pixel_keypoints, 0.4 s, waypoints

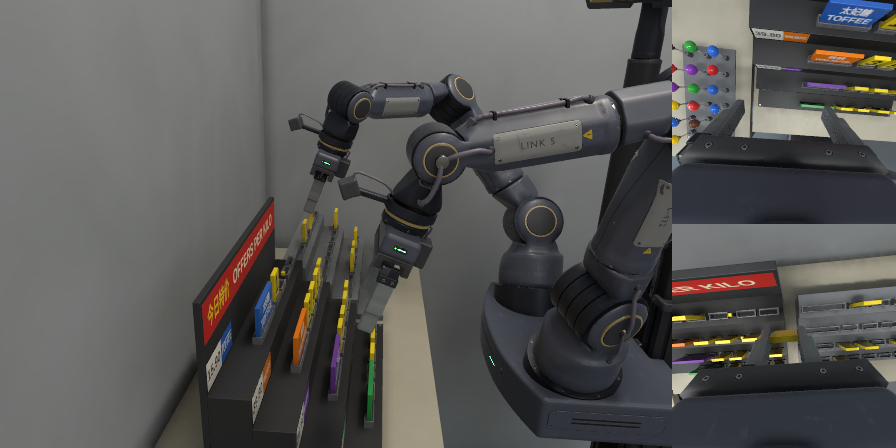R -52 -43 1132, -35 87 34, 9 -33 94, 35. L 46 107 750, -35 87 33, 8 -32 94, 107. Base. Camera 620, 2 -94 -33

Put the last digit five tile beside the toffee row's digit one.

R483423403460515407464502405 L566501499 B500500500
